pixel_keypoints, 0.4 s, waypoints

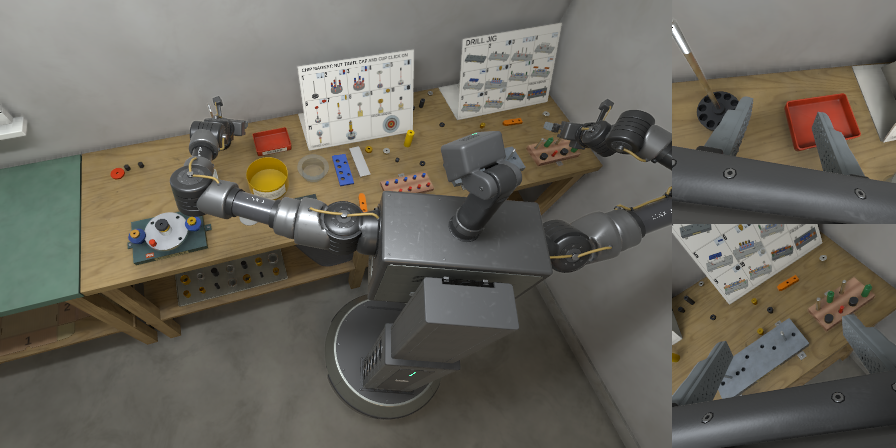R 719 -298 1211, 9 -36 93, 99 15 -4, 110. L -357 -358 1386, 5 -36 93, 100 10 -1, 60. Base. Camera 1244, 4 -48 -88

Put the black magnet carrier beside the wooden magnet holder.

R747365500 L367370539388364537365362534 B500500500
